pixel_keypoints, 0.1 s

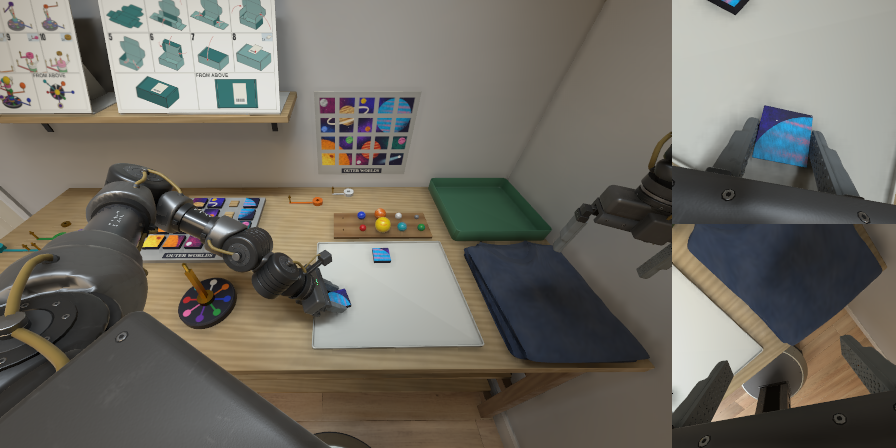R 462 56 435, 0 73 68, 88 33 -35, 110. L 3 194 654, 61 42 67, 31 65 -70, 52. Base. Head 29 43. Camera 608, 0 -73 -68

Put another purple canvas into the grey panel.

R823465500 L469592500504625504496594495 B500500500
